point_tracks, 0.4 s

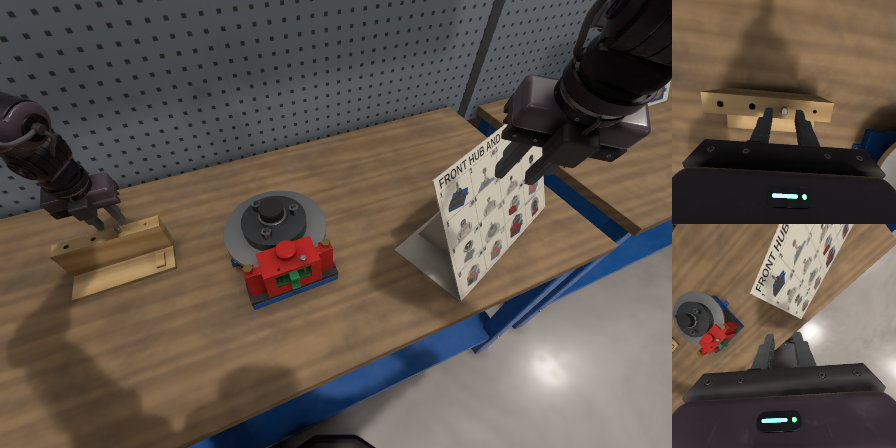R 233 -68 402, 0 38 92, 96 24 -10, 28. L -490 -6 681, -7 50 86, 92 -31 26, 32. Base. Head 0 50. Camera 654, 0 -64 -77
0: (586.7, 99.9, 0.291)
1: (498.4, 165.4, 0.405)
2: (536.5, 173.8, 0.400)
10: (72.8, 186.9, 0.578)
11: (121.6, 216.6, 0.688)
12: (95.4, 223.9, 0.674)
base: (0.000, 0.000, 0.000)
head: (-0.001, 0.879)

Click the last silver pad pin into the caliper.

0: (586.5, 99.9, 0.292)
1: (498.4, 165.3, 0.405)
2: (536.4, 173.7, 0.400)
10: (81.1, 195.5, 0.596)
11: (127.3, 223.2, 0.706)
12: (101.8, 230.4, 0.693)
